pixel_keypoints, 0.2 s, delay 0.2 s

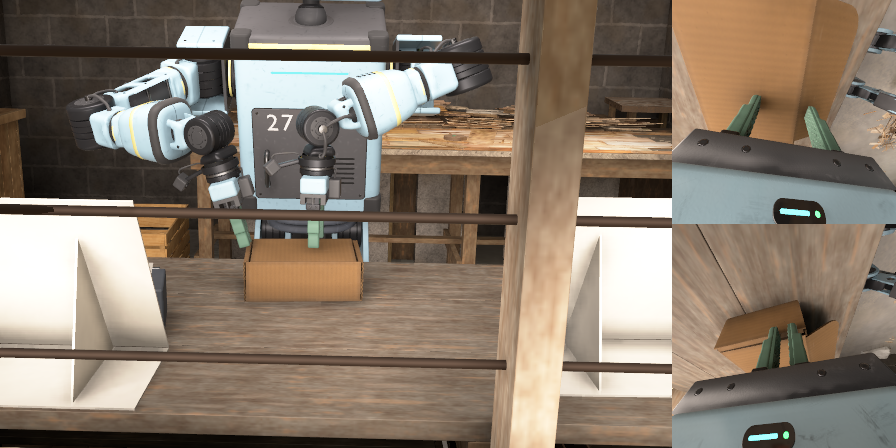R -172 28 1476, 27 93 25, -1 -25 97, 13. L -38 23 1489, -2 97 25, 9 -25 96, 62. Base. Camera 491, 1 -97 -26

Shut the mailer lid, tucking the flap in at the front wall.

R389431509407524507410516510 L481426503484511504476528504 B500500500
